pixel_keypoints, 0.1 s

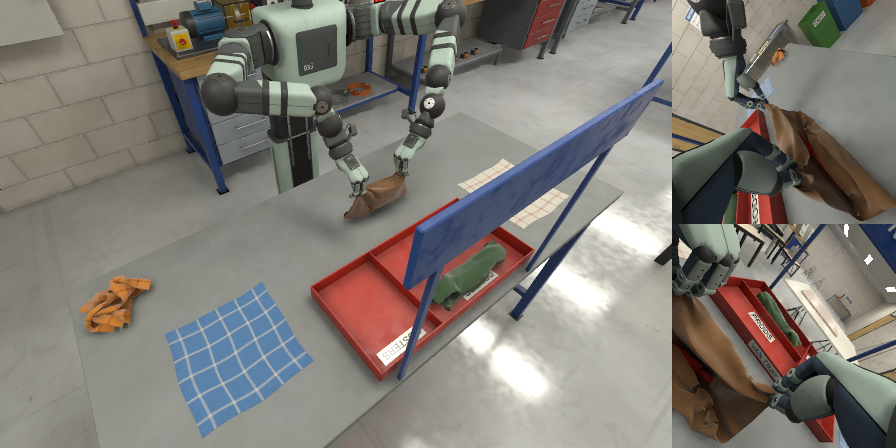R 61 -90 959, 3 68 73, 66 54 -52, 0, tips 12 33 104, 18 43 106, 4 43 106, -11 38 102. L 198 -164 1043, 2 69 72, 69 -53 49, 0, tips 13 -31 105, 18 -42 105, 6 -41 106, -10 -38 102. Base. Camera 770, -1 -69 -72

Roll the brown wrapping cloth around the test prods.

R519395492516446492521451492t504527486i498483492m500492496r500500500 L567366493t503468483i498518491m498510494r500499500 B500500500
